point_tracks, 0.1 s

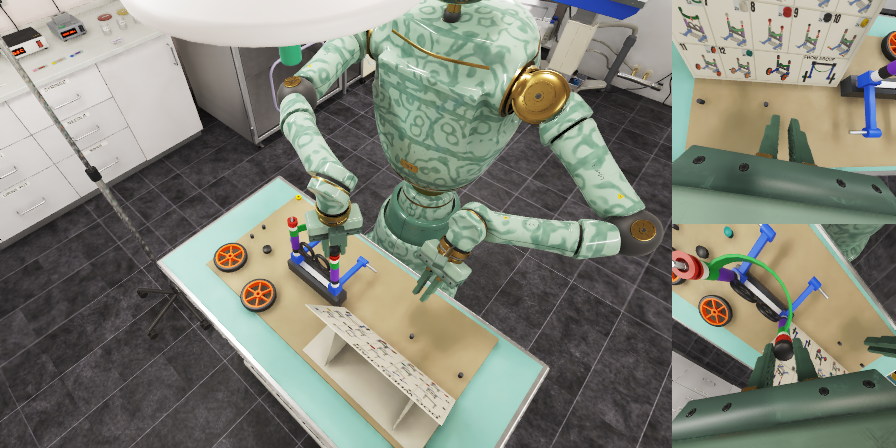R -4 58 875, 1 63 78, 98 -17 12, 25. L 202 163 922, -40 78 47, -60 -62 51, 14. Base. Camera 958, -2 -62 -78
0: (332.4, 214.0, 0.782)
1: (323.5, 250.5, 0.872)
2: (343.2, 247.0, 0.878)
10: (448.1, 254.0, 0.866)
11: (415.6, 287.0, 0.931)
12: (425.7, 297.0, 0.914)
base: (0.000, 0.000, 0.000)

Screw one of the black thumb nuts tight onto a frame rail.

0: (332.8, 213.8, 0.782)
1: (328.9, 247.8, 0.876)
2: (337.6, 249.7, 0.873)
10: (448.2, 254.0, 0.866)
11: (415.6, 287.0, 0.931)
12: (425.7, 297.0, 0.914)
